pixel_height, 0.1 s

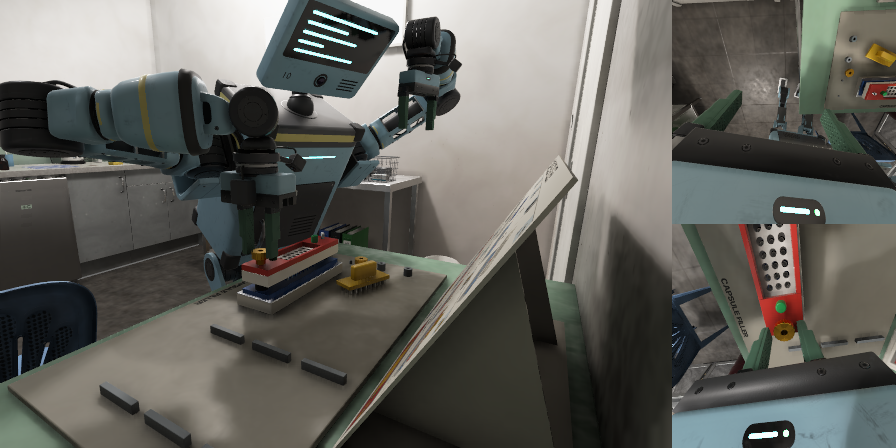R -120 172 557, 0 100 0, 90 0 -44, 36. L 204 -40 939, 0 100 0, -71 0 -70, 110. Base. Camera 282, 0 23 97, 100 -2 0

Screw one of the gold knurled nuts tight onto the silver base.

R259246111499441500500 L416124322
